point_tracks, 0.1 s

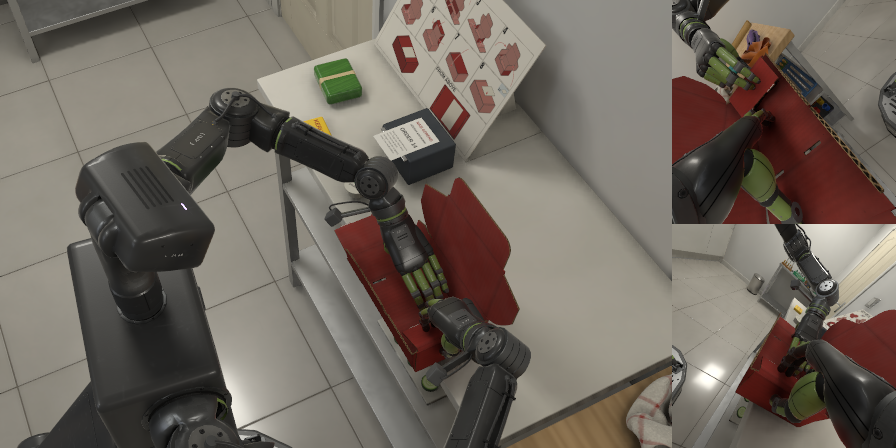R 178 199 1517, -8 43 90, -43 -83 36, 35, tips 15 23 123, 23 72 125, 6 73 124, -10 41 62, -22 40 56. L 137 106 1669, 18 56 81, -40 -71 58, 96, tips 14 37 105, 21 -130 107, 4 -130 108, -13 -131 104, -31 -125 84. Base. Camera 2244, -2 -60 -80
0: (450.3, 313.9, 1.409)
1: (443.9, 350.5, 1.508)
2: (429.1, 323.1, 1.527)
3: (0.015, 0.023, 0.123)
4: (0.023, 0.072, 0.125)
5: (0.006, 0.073, 0.124)
6: (-0.010, 0.041, 0.062)
7: (-0.022, 0.040, 0.056)
10: (398.5, 244.5, 1.572)
11: (392.5, 255.9, 1.703)
12: (419.7, 300.8, 1.636)
13: (0.014, 0.037, 0.105)
14: (0.021, -0.130, 0.107)
15: (0.004, -0.130, 0.108)
16: (-0.013, -0.131, 0.104)
17: (-0.031, -0.125, 0.084)
base: (0.000, 0.000, 0.000)

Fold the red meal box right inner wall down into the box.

0: (445.0, 308.9, 1.426)
1: (442.9, 351.4, 1.516)
2: (428.9, 327.6, 1.540)
3: (0.015, 0.027, 0.123)
4: (0.023, 0.071, 0.125)
5: (0.006, 0.072, 0.124)
6: (-0.010, 0.042, 0.060)
7: (-0.022, 0.040, 0.055)
10: (396.2, 250.0, 1.590)
11: (388.6, 260.0, 1.721)
12: (415.1, 305.5, 1.657)
13: (0.020, 0.034, 0.107)
14: (0.021, -0.129, 0.108)
15: (0.007, -0.120, 0.114)
16: (-0.012, -0.131, 0.104)
17: (-0.031, -0.125, 0.083)
